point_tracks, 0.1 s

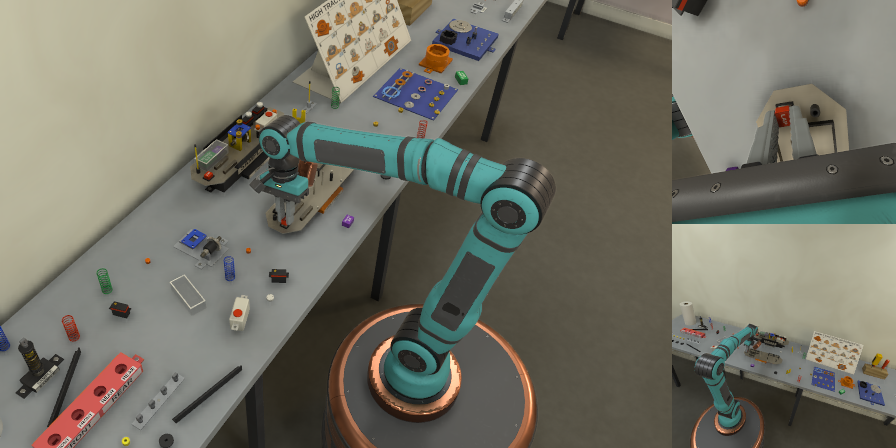R -125 -16 1680, -1 81 58, -87 -29 40, 14. Camera 2125, 6 -68 -73
0: (282.8, 175.2, 1.610)
1: (290.5, 218.6, 1.673)
2: (278.8, 214.5, 1.687)

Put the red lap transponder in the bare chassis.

0: (282.9, 176.4, 1.612)
1: (289.5, 218.8, 1.679)
2: (279.4, 215.1, 1.690)
